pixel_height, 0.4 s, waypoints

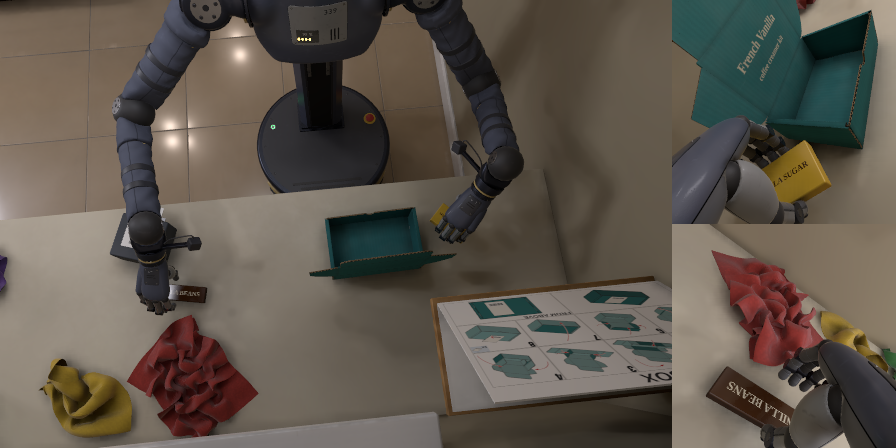R -399 1226 137, 0 100 -4, -9 -4 -100, 53, tips 15 13 124, 21 81 125, 4 81 125, -12 81 122, -27 83 109. L 280 1184 305, -2 100 -3, 63 3 77, 51, tips 15 -12 124, 21 -78 126, 4 -78 125, -13 -78 121, -27 -74 109. Base. Camera 1279, 0 97 24, 100 0 0

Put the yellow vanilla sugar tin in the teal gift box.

R172290052t500500500i500500500m500500500r500500500l500500500 L397229111500552500486t500488499i500507499m500503500r500502500l500500500 B500500500
